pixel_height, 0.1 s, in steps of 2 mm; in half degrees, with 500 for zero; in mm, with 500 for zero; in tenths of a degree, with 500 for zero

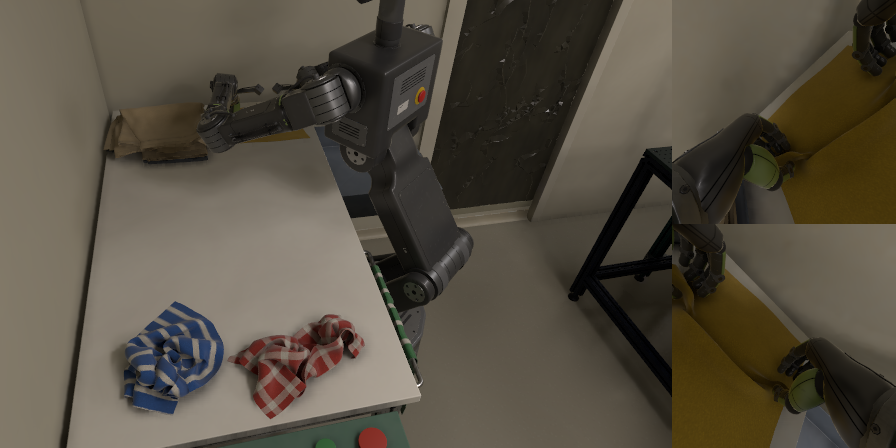R -98 944 1614, -1 100 0, -43 0 90, 20, tips 16 32 123, 21 65 124, 4 69 124, -12 66 122, -28 68 109. L -289 945 1566, -1 100 1, 13 1 -99, 18, tips 16 -32 122, 21 -64 124, 4 -67 124, -12 -64 122, -28 -67 109. Base. Camera 1759, 4 66 75, 100 -6 0

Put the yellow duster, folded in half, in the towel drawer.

R291118405499500499504t500496501i500502501m500499501r500497500l500498500 L234123404499500500506t500506501i500497501m500500501r500501500l500502500 B500500500
